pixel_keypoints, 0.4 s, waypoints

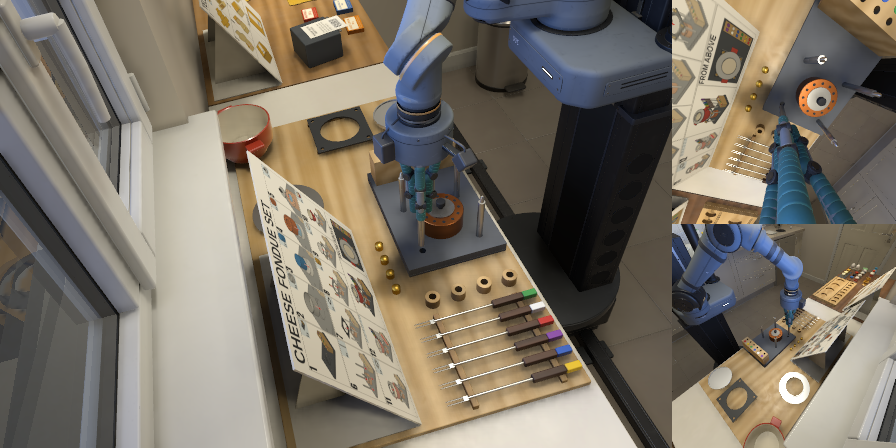R 146 -27 970, 12 67 73, 10 -74 67, 10. Base. Camera 1662, -13 -67 -73

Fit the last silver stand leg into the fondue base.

R582402514583486516583473509
